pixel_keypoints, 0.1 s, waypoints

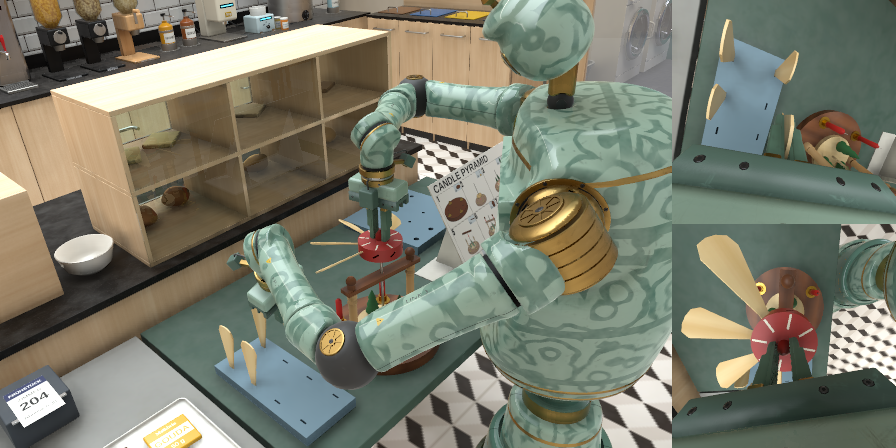R 90 19 1179, 8 87 49, 81 23 -54, 17. L -109 183 1167, 3 67 75, 61 -60 51, 2. Base. Camera 853, -7 -88 -48

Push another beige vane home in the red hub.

R540433500539510497546513503 L439581501448630499443638502 B500500501
